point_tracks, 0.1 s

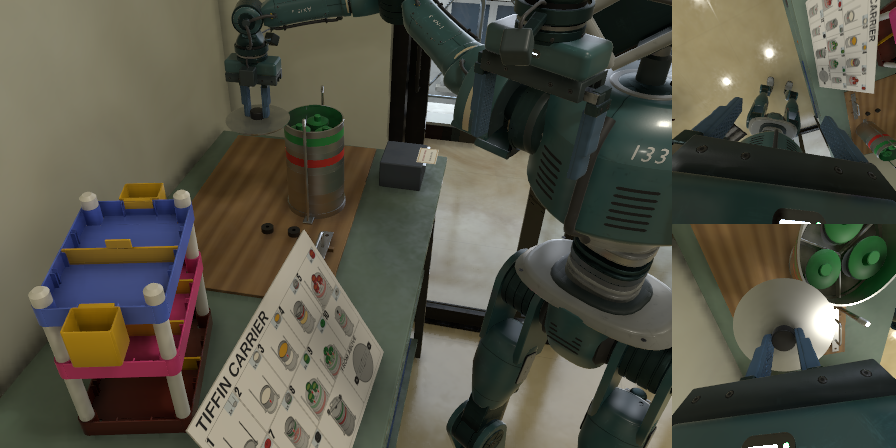R -173 -248 1378, 0 80 61, 98 12 -16, 30. L 201 -84 663, 1 80 60, -67 -44 60, 110. Base. Camera 916, -1 -80 -60
0: (251.4, 57.4, 1.305)
1: (245.0, 108.6, 1.382)
2: (267.1, 110.7, 1.374)
10: (547.7, 31.1, 0.592)
11: (476.3, 121.9, 0.702)
12: (581.3, 166.8, 0.624)
base: (0.000, 0.000, 0.000)

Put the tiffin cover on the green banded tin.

0: (262.5, 46.1, 1.345)
1: (262.5, 97.1, 1.419)
2: (271.0, 97.8, 1.416)
10: (547.7, 31.2, 0.592)
11: (476.2, 122.0, 0.702)
12: (581.3, 166.9, 0.624)
